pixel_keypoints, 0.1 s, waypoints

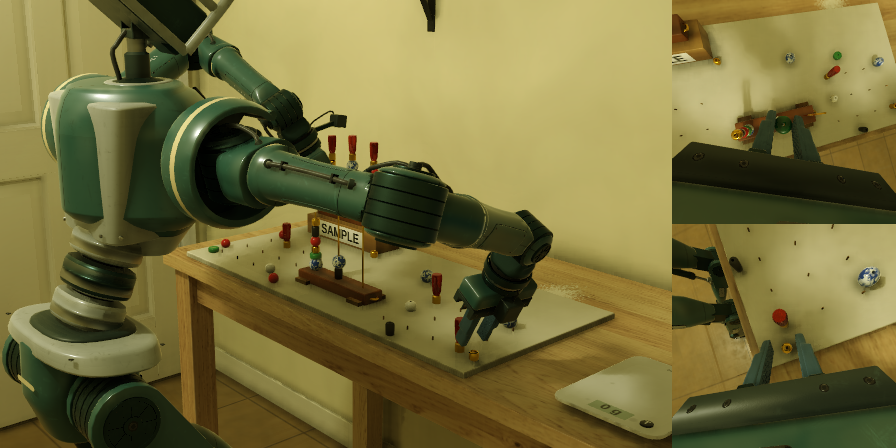R 213 170 1403, -24 72 65, 86 -14 48, 31. L 6 -35 1690, 49 80 34, 24 25 -94, 23. Base. Camera 590, -1 -96 -26

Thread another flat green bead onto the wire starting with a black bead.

R664587501623670501649660501 L470393500505476502499469499 B500500500
